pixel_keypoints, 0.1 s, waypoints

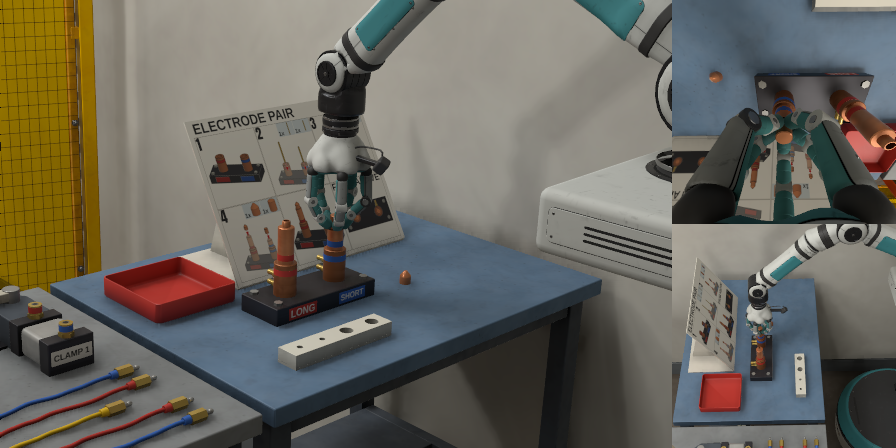R 0 -6 1864, -4 94 32, -98 -10 16, 13, tips 0 -14 145, 13 -4 146, 8 12 146, -9 12 146, -14 -5 146. Camera 714, 3 -95 -31

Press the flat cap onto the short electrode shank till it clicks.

R503397502512502501489499502t500524483i467511471m479471470r522470470l534512471
